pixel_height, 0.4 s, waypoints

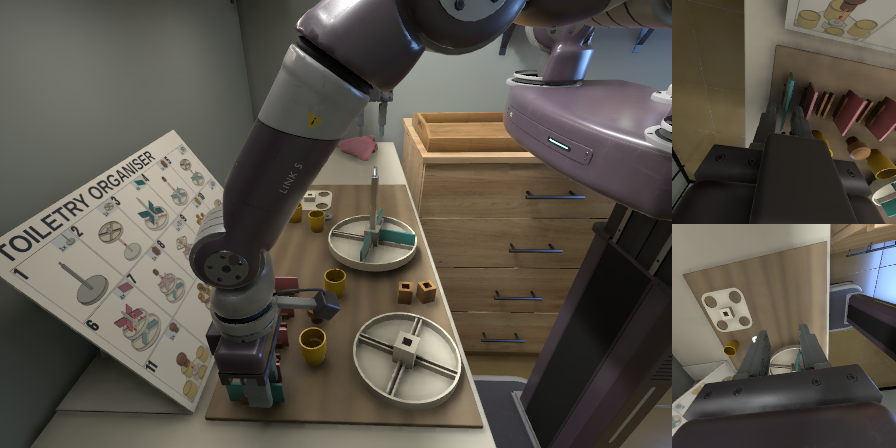R 82 240 833, 0 100 0, 100 0 -4, 42. L -103 405 259, 0 100 0, 4 0 100, 24. Base. Camera 449, -1 52 85, 100 2 0

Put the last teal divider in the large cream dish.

R370129209 L263384044499500500476 B500500500
